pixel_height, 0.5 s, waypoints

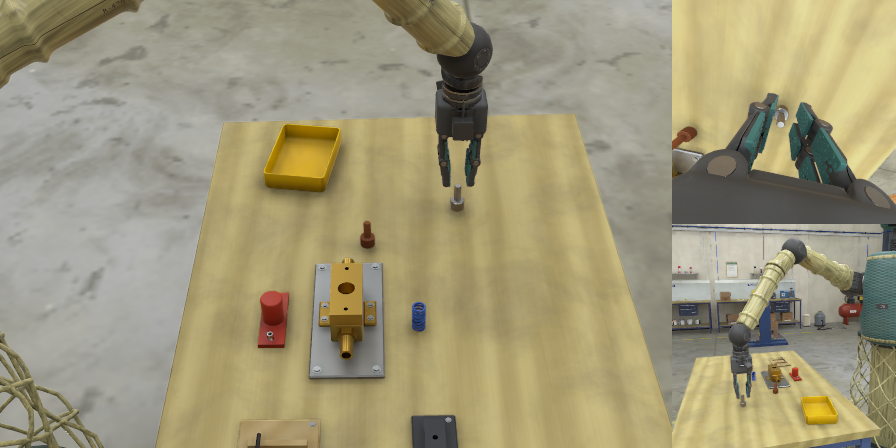R 164 953 1251, 0 100 0, 100 0 -3, 27. Base. Camera 1026, -3 65 76, 100 5 0

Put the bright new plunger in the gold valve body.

R457180048500500500501 B500500500
